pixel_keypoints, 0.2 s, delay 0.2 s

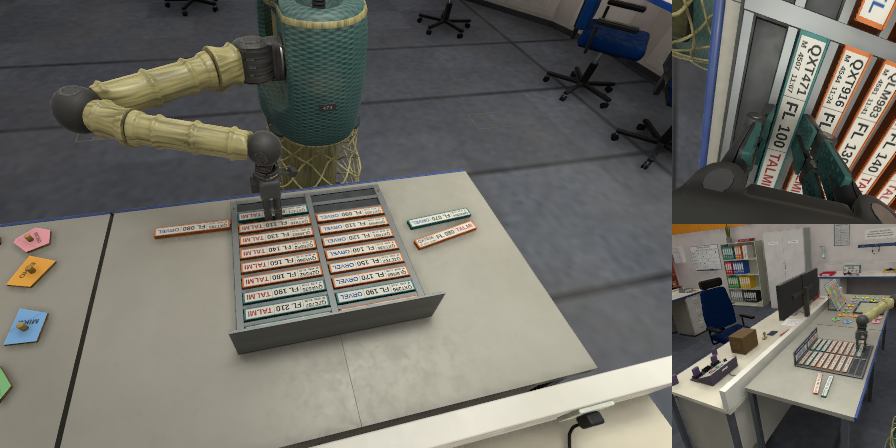R -190 -41 1045, -5 64 77, 22 76 -61, 34. Base. Camera 817, 5 -64 -77

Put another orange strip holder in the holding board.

R432432495435466495437486495 B500500500
